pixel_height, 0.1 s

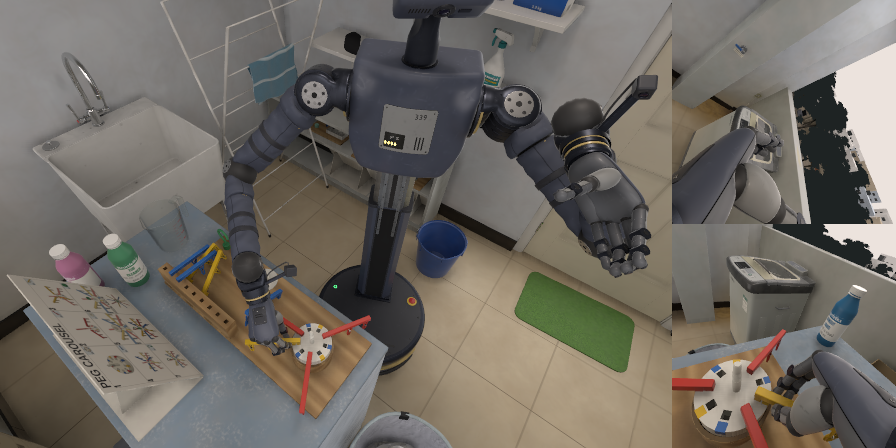R -110 906 383, 35 94 -1, 3 -2 -100, 6, tips 15 37 124, 23 58 126, 6 58 125, -10 43 56, -22 42 51. L 340 346 298, -68 -4 -73, -68 -34 65, 96, tips 15 12 123, 21 -106 124, 4 -106 125, -13 -107 122, -28 -104 102. Base. Camera 1003, 2 76 65, 100 -2 0

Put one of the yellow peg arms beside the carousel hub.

R285341089500499500494t504522491i498487495m500489494r500499500l501500500 L598226656 B500500500
